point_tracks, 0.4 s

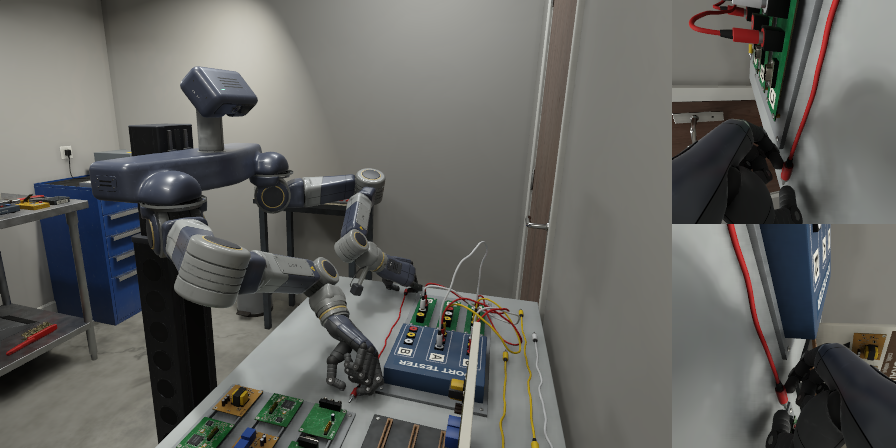R 24 309 791, -24 87 -44, 94 9 -33, 10, tips 17 30 106, 18 65 108, 6 43 74, -10 41 66, -22 40 59. L 193 188 1242, 24 53 81, -94 -8 33, 10, tips 17 -30 106, 18 -65 108, 7 -43 74, -10 -40 67, -21 -39 59. Base. Camera 508, 0 -97 -26
0: (362.1, 329.3, 0.844)
1: (340.4, 392.1, 0.796)
2: (355.9, 395.7, 0.786)
3: (0.017, 0.030, 0.106)
4: (0.018, 0.065, 0.108)
5: (0.006, 0.043, 0.074)
6: (-0.010, 0.041, 0.066)
7: (-0.022, 0.040, 0.059)
10: (397.7, 270.5, 1.145)
11: (397.7, 288.5, 1.247)
12: (408.1, 289.8, 1.237)
13: (0.017, -0.030, 0.106)
14: (0.018, -0.065, 0.108)
15: (0.007, -0.043, 0.074)
16: (-0.010, -0.040, 0.067)
17: (-0.021, -0.039, 0.059)
base: (0.000, 0.000, 0.000)

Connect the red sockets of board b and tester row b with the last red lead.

0: (358.7, 331.1, 0.849)
1: (336.7, 393.6, 0.801)
2: (352.3, 397.3, 0.791)
3: (0.017, 0.029, 0.106)
7: (-0.022, 0.040, 0.060)
10: (394.6, 272.4, 1.149)
11: (394.8, 290.2, 1.251)
12: (405.2, 291.6, 1.242)
13: (0.017, -0.030, 0.107)
14: (0.018, -0.064, 0.108)
17: (-0.020, -0.039, 0.059)
